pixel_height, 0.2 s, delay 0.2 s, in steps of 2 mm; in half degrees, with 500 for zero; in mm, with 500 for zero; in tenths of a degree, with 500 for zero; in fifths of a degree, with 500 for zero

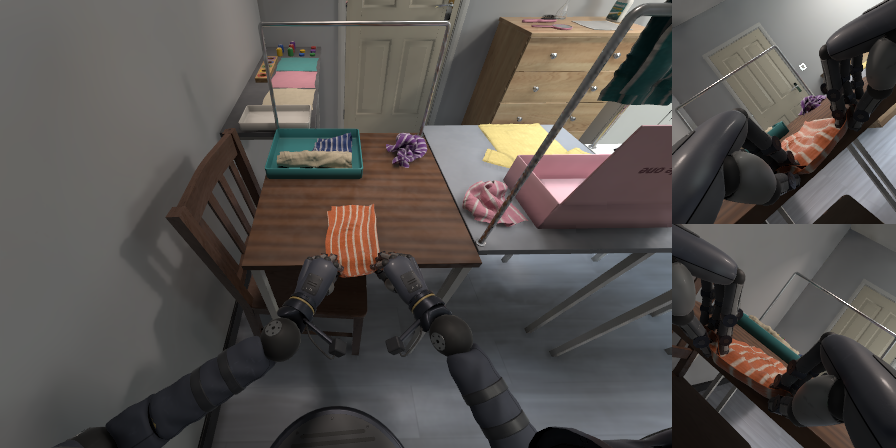R 102 553 352, -32 69 65, -31 -72 62, 0, tips 15 38 126, 23 51 126, 4 52 126, -13 47 122, -27 49 109. L 3 555 348, 31 69 65, -30 72 -63, 0, tips 16 -38 125, 23 -50 126, 4 -49 126, -13 -47 121, -28 -49 109. Base. Head -4 48. Camera 1347, 0 74 67, 100 0 0

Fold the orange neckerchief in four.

R377259414492499496500t501519493i498489496m500495497r500500500l500500500 L335261414491501504500t501482493i498510496m500504498r500500500l500500500 B500500500
